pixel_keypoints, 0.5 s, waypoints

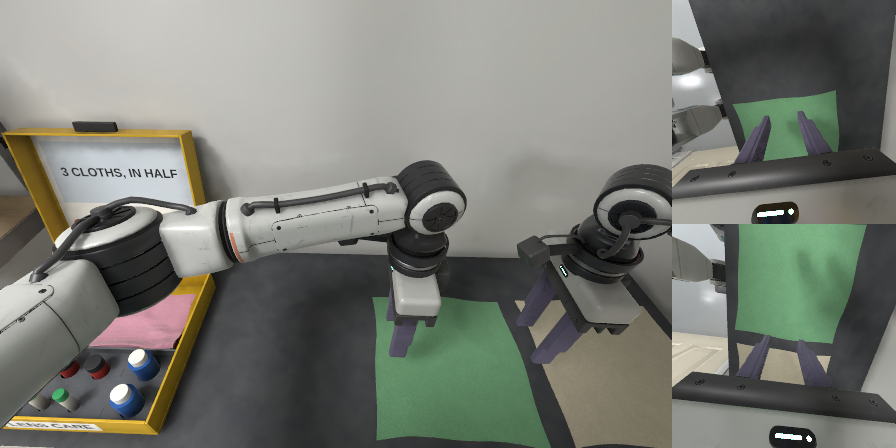R 302 173 497, 0 75 66, 6 -65 75, 50. L 94 168 509, -1 76 65, 5 -65 76, 50. Base. Head 3 41. Camera 549, 0 -75 -66

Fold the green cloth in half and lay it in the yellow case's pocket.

R721612547695712542679650538 L566603543554643535558702539 B500500500 E500500
